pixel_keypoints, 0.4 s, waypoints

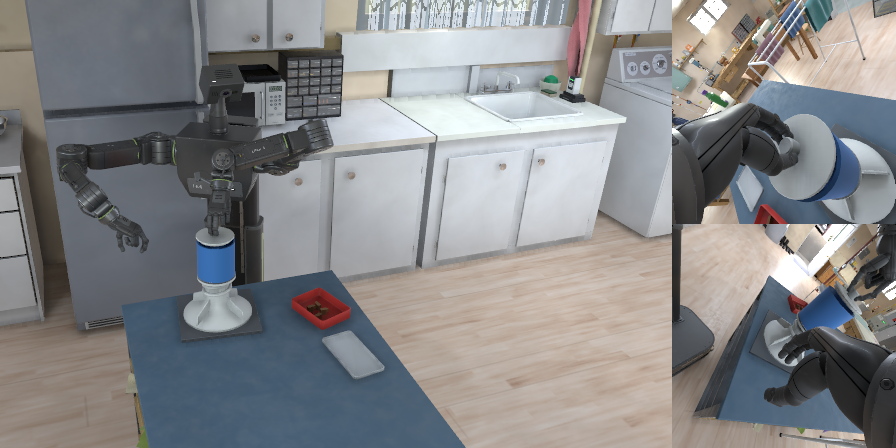R -619 74 2022, -4 89 45, 100 1 7, 44, tips 13 11 105, 20 68 105, 6 68 105, -8 33 56, -18 33 50. L -352 18 1944, -4 90 44, 1 -44 90, 16, tips 13 -26 104, 21 -55 105, 5 -55 105, -8 -36 47, -18 -35 43. Base. Camera 1202, 4 -89 -45

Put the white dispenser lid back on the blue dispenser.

R293482500288535500307535500t500500500i500500500m500500500r500500500l500500500 L379460507381514502379519509t504476490i497515495m499513494r500500500l500500500 B500500500
